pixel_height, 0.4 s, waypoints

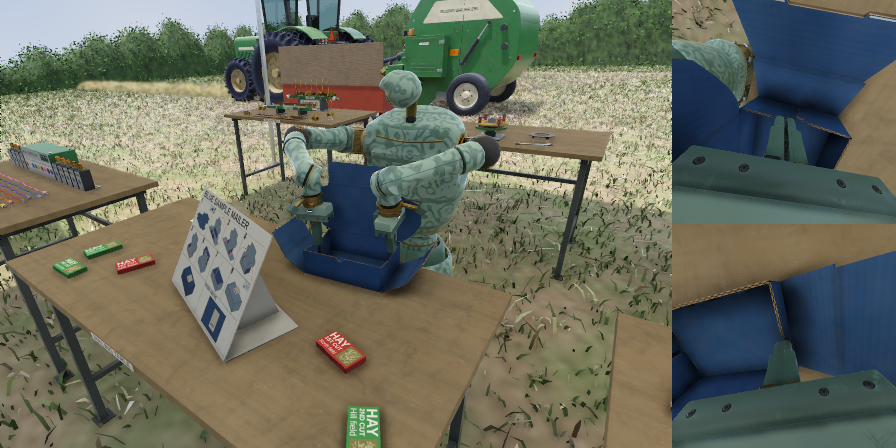R -75 548 1070, 8 99 -6, -88 10 46, 0. L 141 525 966, 9 98 16, -48 18 -86, 3. Base. Camera 623, -2 42 91, 100 4 0

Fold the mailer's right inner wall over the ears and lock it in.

R318241067501500500500 L396240126498556507520 B500500500
